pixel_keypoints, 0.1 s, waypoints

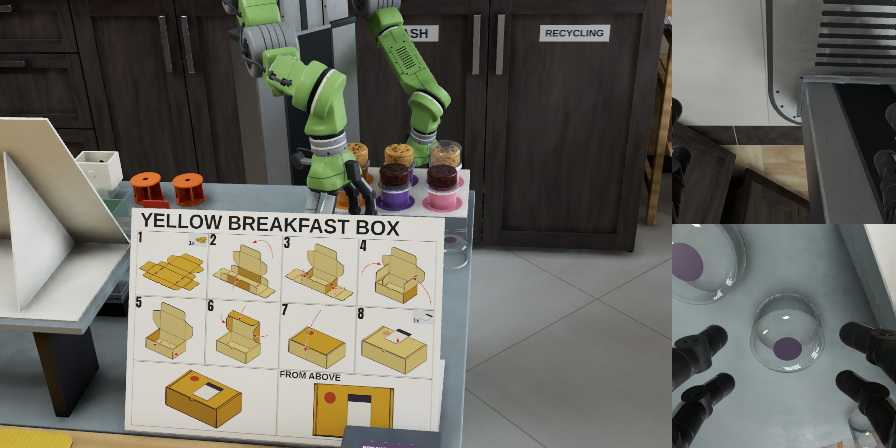R 14 13 1510, 16 90 41, 63 -41 66, 72, tips 19 -44 146, 18 44 147, -18 45 147, -18 -44 147. L 189 -91 2168, -9 74 66, -82 32 -47, 126, tips 18 74 147, 18 -74 147, -18 -74 147, -18 74 147. Base. Camera 1604, -5 -87 -50

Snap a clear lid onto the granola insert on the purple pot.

R497414501491527502522496499t500503500i500497500m500497500r500503500 L583385500 B500500500
